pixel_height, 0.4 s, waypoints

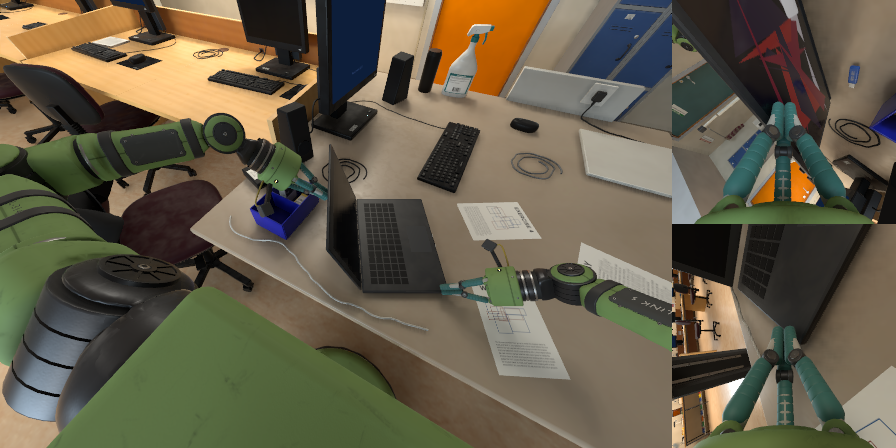R 274 554 210, -81 57 17, 46 41 79, 2. L -25 384 367, 75 66 0, -66 75 0, 2. Camera 584, 0 80 59, 100 0 0

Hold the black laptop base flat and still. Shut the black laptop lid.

R444288024499500500498 L364189212500499510498
